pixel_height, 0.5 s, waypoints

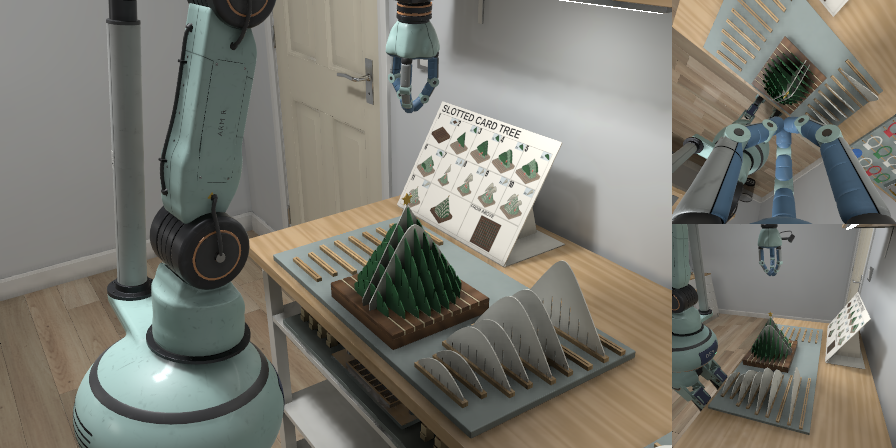R 116 363 1247, -4 100 5, 64 7 -76, 0, tips 0 -8 146, 7 4 146, -6 4 147. Base. Camera 797, -2 43 90, 100 5 0

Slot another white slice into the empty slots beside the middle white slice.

R398136369501520502501t500503498i496498498m505497498 B500500500
